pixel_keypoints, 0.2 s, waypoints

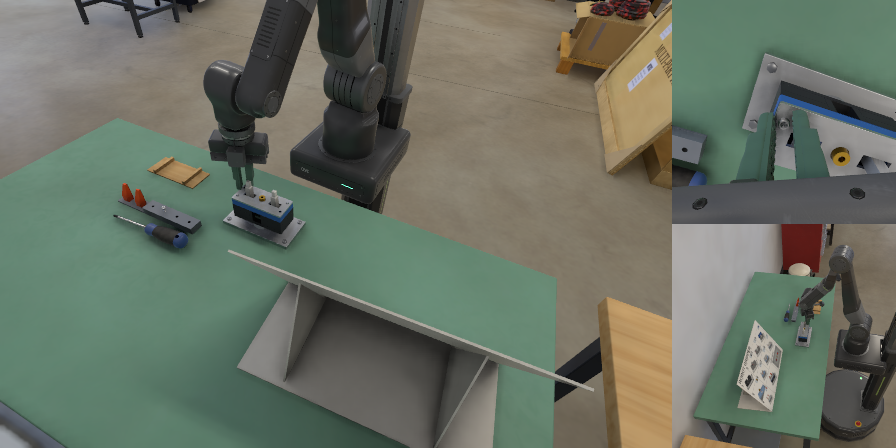R -204 -91 797, -8 70 71, 100 6 5, 13. Base. Camera 612, 7 -70 -71

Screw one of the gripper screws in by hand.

R402369501401440494416436507 B500500500
